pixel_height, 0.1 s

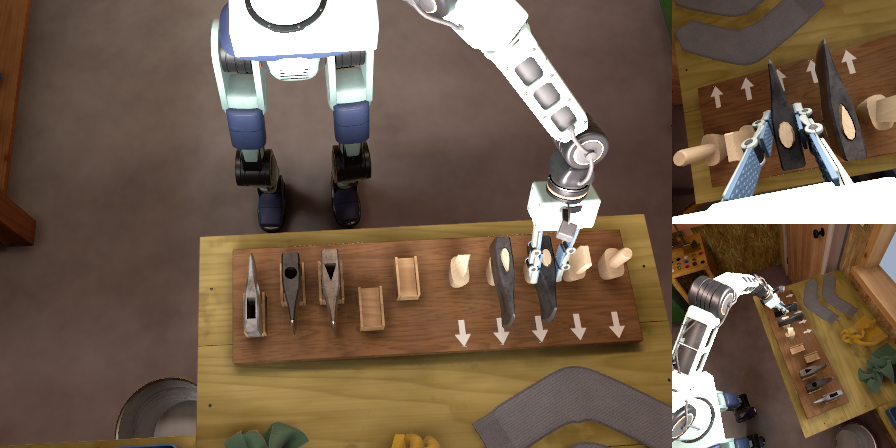R 372 1144 336, 3 88 -47, -100 0 -7, 30. Base. Camera 1262, 0 94 35, 100 0 0

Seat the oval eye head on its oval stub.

R544268115500500500470
